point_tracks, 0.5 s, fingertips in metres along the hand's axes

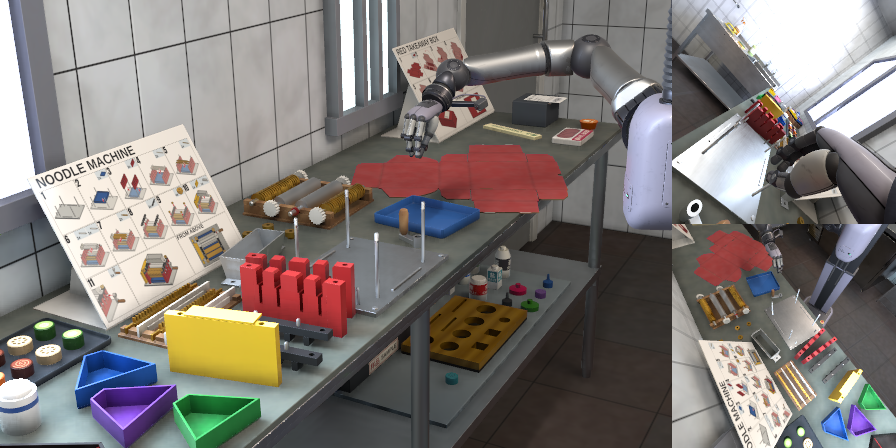R 166 -146 1858, -19 98 6, -59 -6 -81, 6, tips 13 30 104, 20 49 106, 5 49 105, -9 34 56. Base. Camera 714, -3 -94 -35
0: (428.3, 92.8, 1.850)
1: (420.0, 151.9, 1.868)
2: (413.4, 150.3, 1.847)
3 thumb: (0.013, 0.030, 0.104)
4 index: (0.020, 0.049, 0.106)
5 middle: (0.005, 0.049, 0.105)
6 ring: (-0.009, 0.034, 0.056)
base: (0.000, 0.000, 0.000)

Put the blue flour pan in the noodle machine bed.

0: (428.1, 92.8, 1.850)
1: (419.8, 151.9, 1.868)
2: (413.3, 150.3, 1.847)
3 thumb: (0.013, 0.030, 0.105)
5 middle: (0.005, 0.048, 0.105)
base: (-0.030, -0.125, -0.012)
